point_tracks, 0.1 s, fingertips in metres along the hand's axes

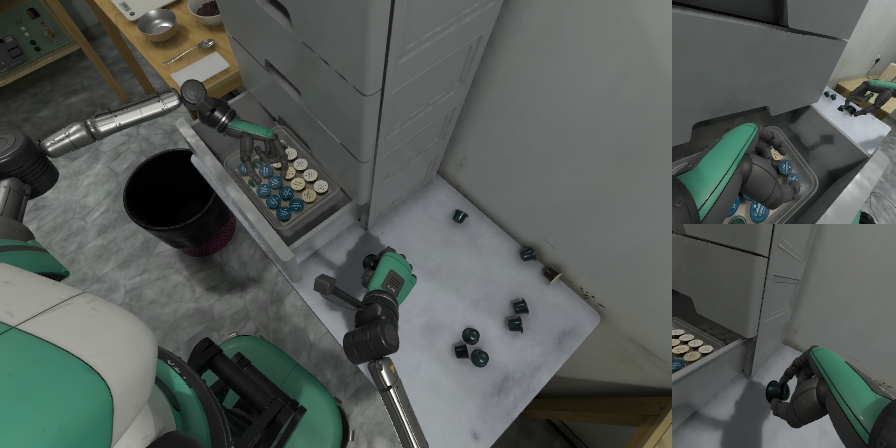R 76 80 733, -15 0 99, 64 -76 10, 13, tips 15 27 124, 15 65 125, 7 45 63, -10 42 56, -22 42 50. L -146 -109 823, 22 92 31, -93 29 -21, 26, tips 16 -19 124, 15 -75 125, 6 -43 74, -10 -40 66, -21 -39 59. Base. Camera 850, -3 -43 -90
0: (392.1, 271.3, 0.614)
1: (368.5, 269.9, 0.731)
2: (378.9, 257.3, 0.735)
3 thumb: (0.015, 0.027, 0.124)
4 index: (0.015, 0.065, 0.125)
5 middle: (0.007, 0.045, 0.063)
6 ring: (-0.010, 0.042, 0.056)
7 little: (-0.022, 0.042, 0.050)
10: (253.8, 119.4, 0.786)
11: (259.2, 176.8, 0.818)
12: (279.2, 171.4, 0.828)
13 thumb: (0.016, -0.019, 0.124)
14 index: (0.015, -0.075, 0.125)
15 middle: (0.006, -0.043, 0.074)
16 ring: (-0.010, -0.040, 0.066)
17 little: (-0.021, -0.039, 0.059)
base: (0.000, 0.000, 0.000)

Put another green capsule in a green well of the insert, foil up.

0: (377.6, 263.6, 0.610)
1: (353.1, 254.3, 0.725)
2: (359.4, 246.3, 0.726)
3 thumb: (0.016, 0.038, 0.121)
4 index: (0.017, 0.055, 0.122)
10: (252.3, 118.4, 0.779)
11: (257.9, 177.1, 0.795)
12: (280.6, 170.6, 0.811)
13 thumb: (0.016, -0.015, 0.124)
14 index: (0.015, -0.079, 0.125)
15 middle: (0.006, -0.043, 0.075)
